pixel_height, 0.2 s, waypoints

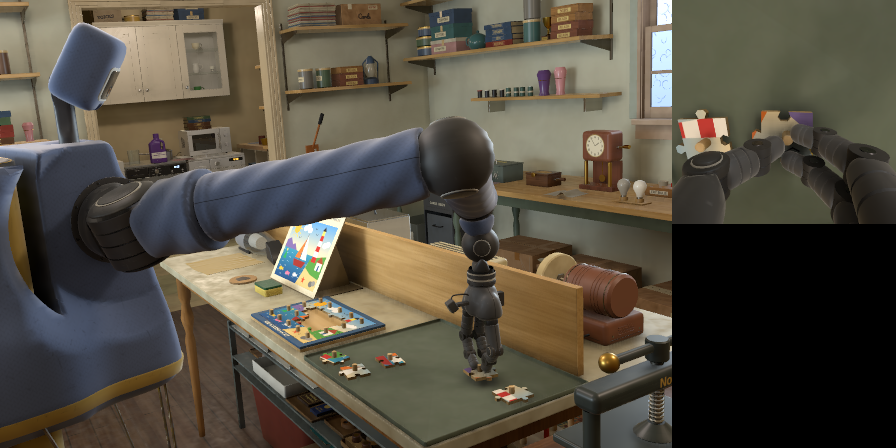R 275 610 1406, -1 100 1, -28 -1 96, 0, tips 0 -11 176, 15 16 178, -15 8 177. Base. Camera 656, -2 20 98, 100 8 0

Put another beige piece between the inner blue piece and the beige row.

R483354061500500500501t500504499i500496498m500499499 B500500500
